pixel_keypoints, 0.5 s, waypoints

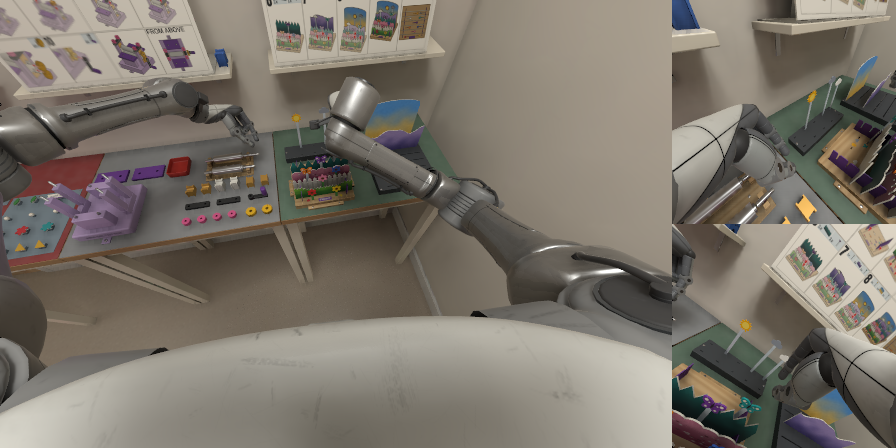R 5 -281 659, 1 25 97, -19 -95 25, 3, tips 16 37 135, 17 65 136, 7 47 80, -11 44 71. L -266 -269 716, 50 59 63, -23 79 -56, 3, tips 16 -36 134, 17 -65 135, 7 -47 80, -11 -43 71. Base. Camera 620, 0 -50 -86

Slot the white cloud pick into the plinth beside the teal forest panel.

R505269612503326592501314594t500500500i500500500m500500500r500500499 L386321502414378498419369505t500500500i500500500m500500499r500500500 B500500500
